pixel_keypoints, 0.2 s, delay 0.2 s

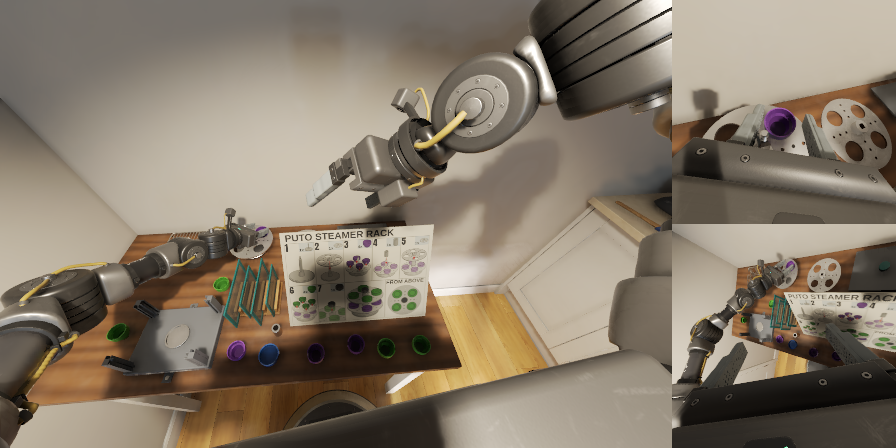R 16 -39 358, -56 31 77, 80 -2 60, 110. L -294 17 856, 34 -21 92, 91 30 -27, 54. Base. Camera 1537, 0 -68 -73

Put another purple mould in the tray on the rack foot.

R568402496474459497537464497 L390498384430496389410483403 B500500500
